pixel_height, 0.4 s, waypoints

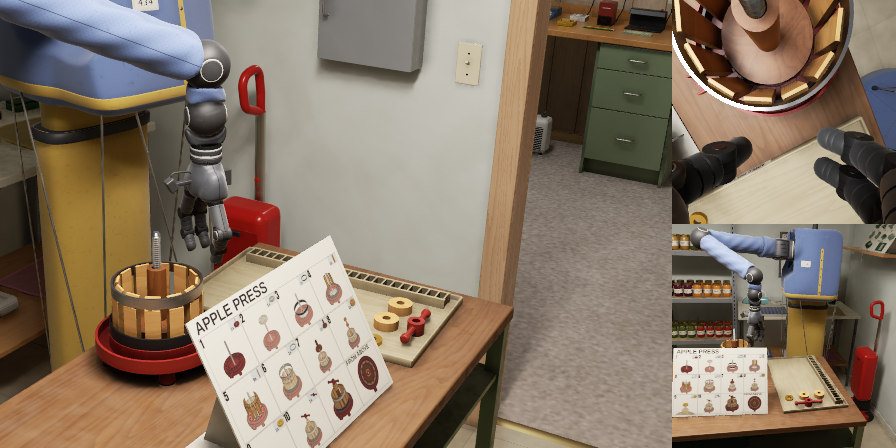R -215 750 1711, 0 100 2, -54 -1 84, 57, tips 0 -41 176, 15 39 178, -15 39 178. Camera 948, 2 37 93, 100 -5 0

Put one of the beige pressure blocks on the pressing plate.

R280259148499502500500t500500500i500500500m500501500
